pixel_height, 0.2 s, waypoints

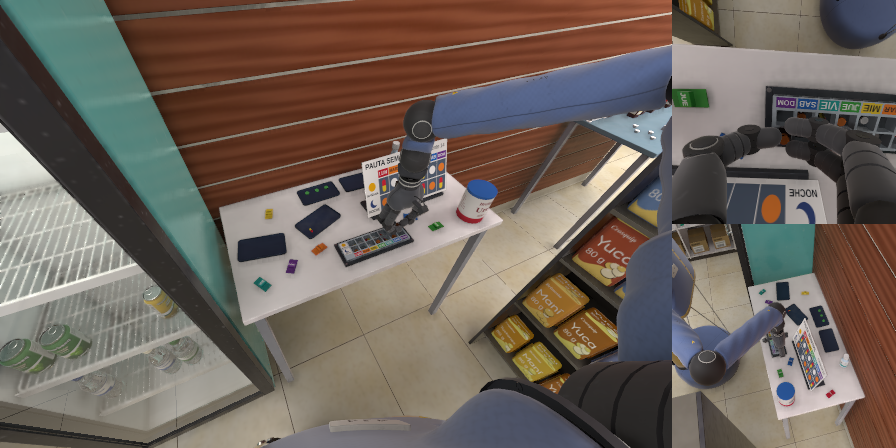R 200 655 584, 1 100 0, -92 1 -40, 4, tips 0 -15 159, 15 10 159, -15 13 161. Base. Camera 685, 0 74 67, 100 0 0

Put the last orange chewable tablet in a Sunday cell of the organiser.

R397227024500500500497t500501499i500500500m500498499 B500500500
